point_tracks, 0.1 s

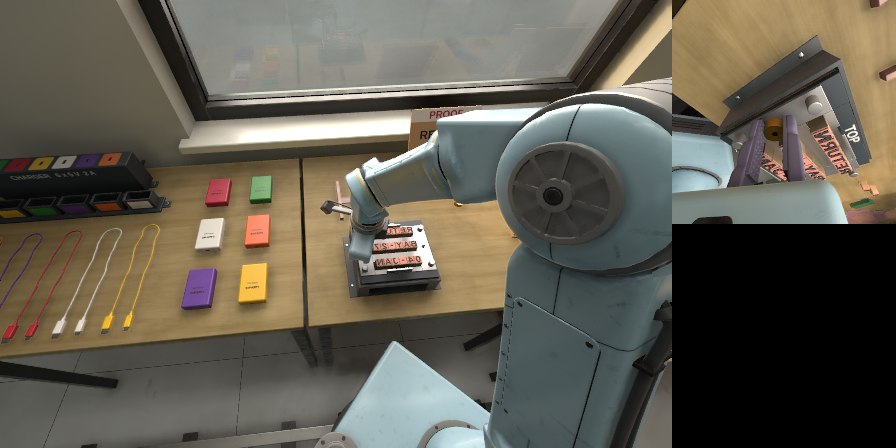R 64 46 631, 0 56 83, 26 -80 54, 21. Base. Camera 629, 0 -57 -82
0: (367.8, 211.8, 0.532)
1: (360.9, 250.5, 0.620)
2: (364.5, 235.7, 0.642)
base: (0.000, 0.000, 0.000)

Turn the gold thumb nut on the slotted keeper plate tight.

0: (370.7, 211.9, 0.532)
1: (358.6, 250.6, 0.620)
2: (371.1, 235.5, 0.642)
